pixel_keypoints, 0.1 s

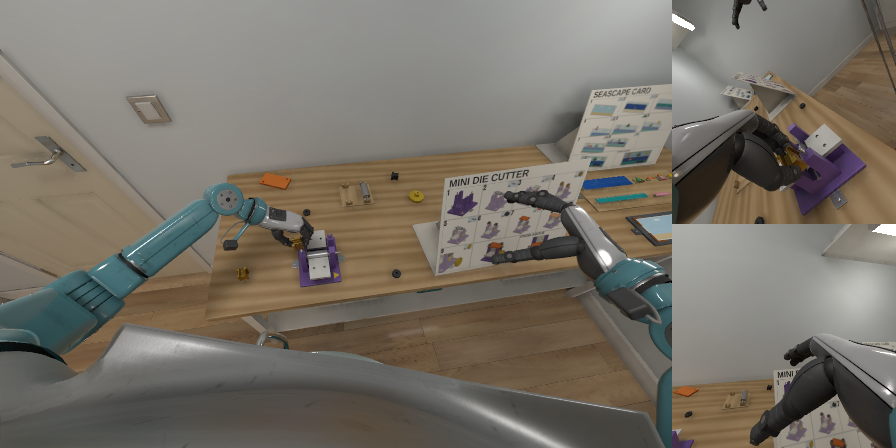R 294 6 415, -58 -4 81, 35 -91 21, 96, tips 15 -12 123, 21 106 124, 4 106 125. L -105 48 652, 14 55 82, -98 19 4, 21, tips 17 -29 124, 24 -64 125, 7 -64 125. Base. Camera 1552, 0 -58 -82

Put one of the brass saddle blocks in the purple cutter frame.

R773510500 L448488504456527503466525504t502471488i498516495m499512494 B500500500
